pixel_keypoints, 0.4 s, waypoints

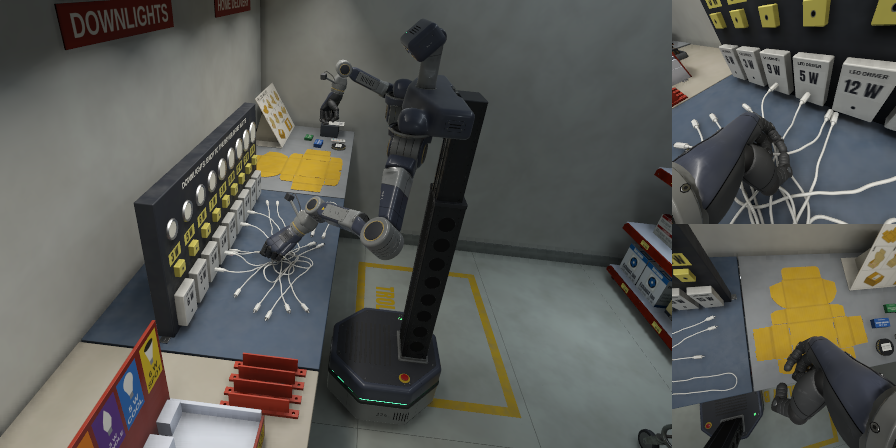R -22 -435 1821, 16 99 -3, -69 14 71, 10, tips 17 29 106, 18 65 108, 6 43 75, -10 41 66, -21 39 59. L -225 103 1407, -41 58 70, 66 -34 67, 0, tips 17 -40 108, 19 -53 109, 7 -45 63, -10 -43 56, -22 -42 51. Base. Camera 850, 8 -86 -50

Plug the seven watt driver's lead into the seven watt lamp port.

R490311500495350503493351497t500501500i499500500m500500500r499500500l500500500 L443519492434553485431558484t502490493i502508495m500500501r500500500l500500500 B500500500
